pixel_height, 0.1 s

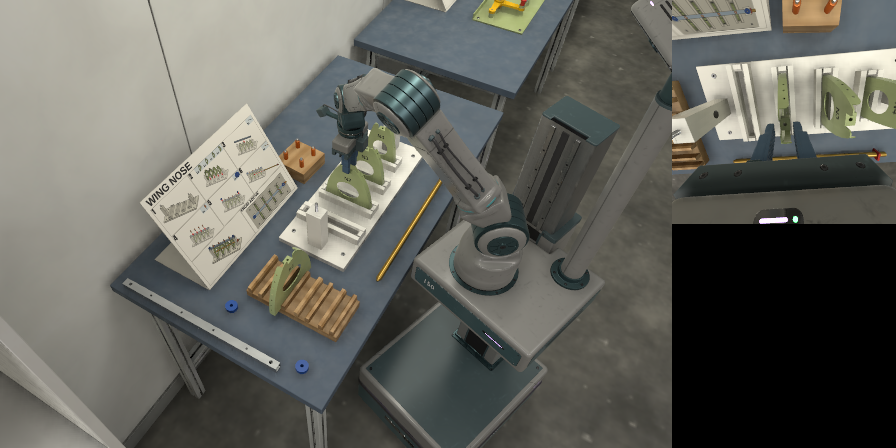R 36 1079 1069, 0 100 -1, 50 1 86, 26. Base. Camera 1255, 0 78 62, 100 0 0

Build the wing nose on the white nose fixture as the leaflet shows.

R345161208500488500500
